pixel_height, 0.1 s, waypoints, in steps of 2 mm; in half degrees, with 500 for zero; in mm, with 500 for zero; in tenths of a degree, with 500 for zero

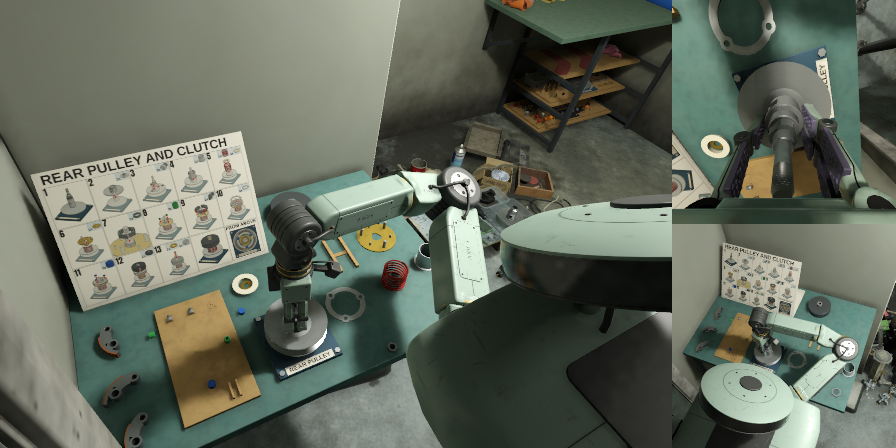R -31 762 504, 0 100 1, 19 1 -98, 43. Base. Camera 1699, 5 71 71, 100 -7 0

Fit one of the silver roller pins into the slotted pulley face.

R293312468500496500493 B500500500
